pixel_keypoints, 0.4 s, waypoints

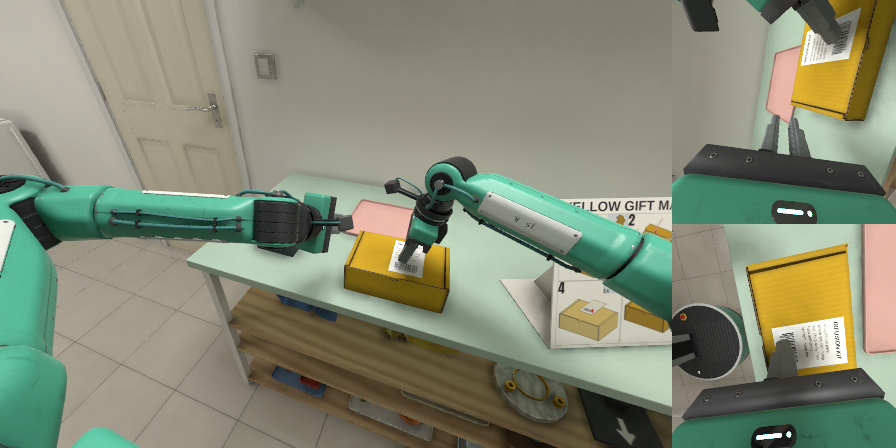R 154 74 623, -25 75 62, 33 -54 78, 0. L 12 -1 620, 52 1 86, -17 98 9, 14. Base. Head 21 34. Camera 528, 0 -82 -57

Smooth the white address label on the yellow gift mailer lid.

R612463433582544410585517470 L472497499501527503508469495
